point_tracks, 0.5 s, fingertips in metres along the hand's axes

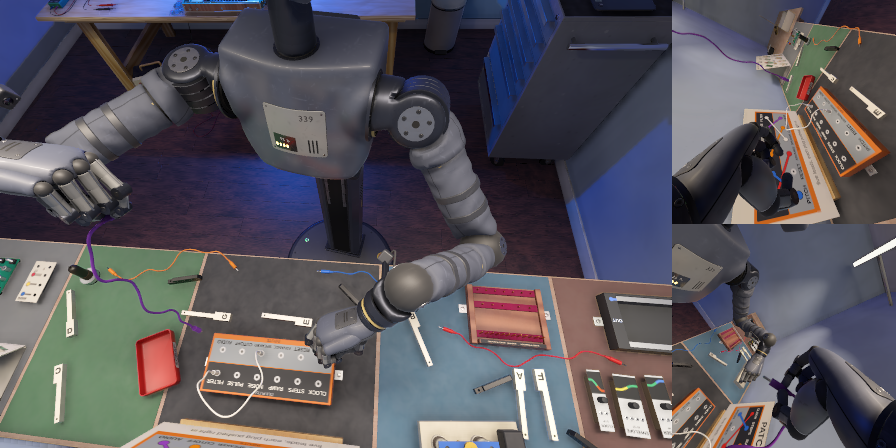R -276 -2 414, 36 73 58, 93 -25 -27, 0, tips 19 36 106, 19 55 108, 7 45 62, -10 43 56, -22 41 51. L -1 244 620, -3 83 56, 100 3 1, 14, tips 17 -26 107, 17 -68 108, 7 -43 74, -10 -40 66, -21 -39 60. Base. Camera 944, -6 -46 -88
0: (29.3, 136.5, 0.345)
1: (109.2, 223.1, 0.416)
2: (121.1, 219.1, 0.411)
3 thumb: (0.019, 0.036, 0.106)
4 index: (0.019, 0.055, 0.108)
5 middle: (0.007, 0.045, 0.062)
6 ring: (-0.010, 0.043, 0.056)
7 little: (-0.022, 0.041, 0.051)
10: (336.7, 309.8, 0.553)
11: (343.6, 353.3, 0.621)
12: (325.3, 352.8, 0.620)
13 thumb: (0.017, -0.026, 0.107)
14 index: (0.017, -0.068, 0.108)
15 middle: (0.007, -0.043, 0.074)
16 ring: (-0.010, -0.040, 0.066)
17 little: (-0.021, -0.039, 0.060)
base: (0.000, 0.000, 0.000)

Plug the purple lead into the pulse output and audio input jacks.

0: (86.6, 143.4, 0.320)
1: (156.8, 231.1, 0.399)
2: (171.7, 226.8, 0.396)
3 thumb: (0.019, 0.042, 0.103)
4 index: (0.020, 0.049, 0.104)
5 middle: (0.007, 0.045, 0.063)
6 ring: (-0.011, 0.043, 0.056)
7 little: (-0.021, 0.041, 0.052)
10: (336.6, 309.6, 0.553)
11: (343.5, 353.1, 0.620)
12: (325.2, 352.6, 0.620)
14 index: (0.017, -0.069, 0.107)
16 ring: (-0.010, -0.041, 0.066)
